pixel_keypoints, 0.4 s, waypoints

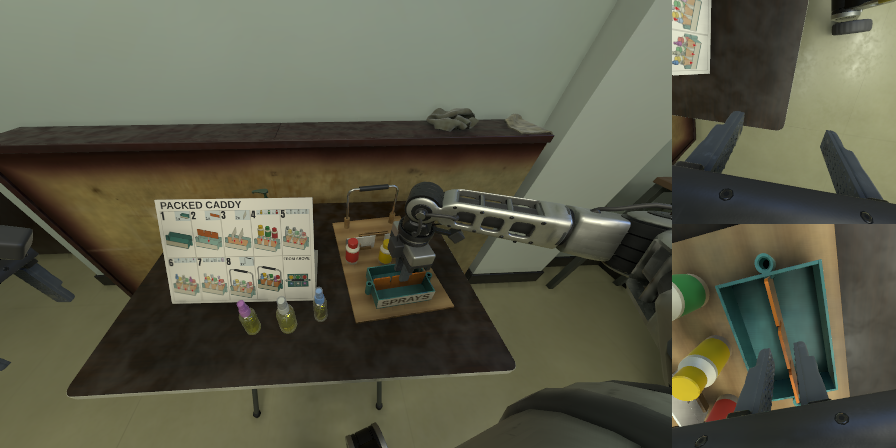R 161 117 549, -1 75 67, 17 66 -73, 21. L -392 129 286, 0 75 66, -1 66 -75, 75. Base. Head -19 41. Camera 527, 0 -75 -66

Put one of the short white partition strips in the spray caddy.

R565465500552516500557534500 L109561499 B500500500
